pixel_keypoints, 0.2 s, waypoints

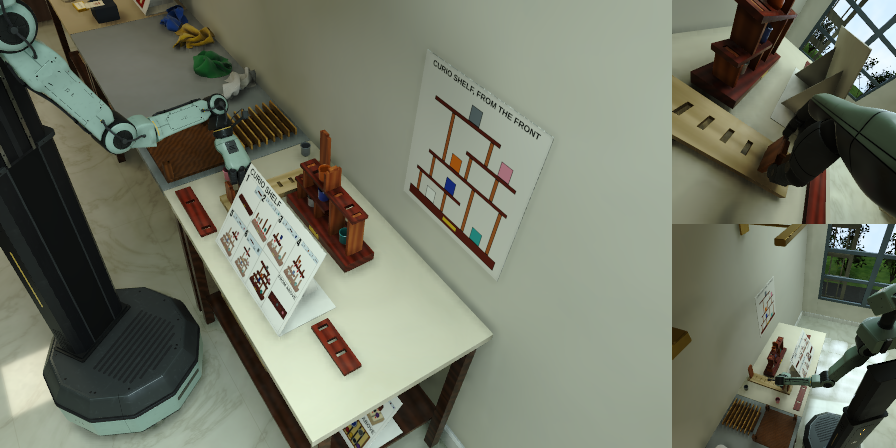R -314 -143 1845, -4 70 72, 52 63 -58, 37, tips 19 18 149, 20 95 150, 8 53 90, -13 48 79. Base. Camera 2111, 4 -70 -72

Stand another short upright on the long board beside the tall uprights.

R403396503404433500409442506t501511499i501487499m500499497r500500498 B501500500
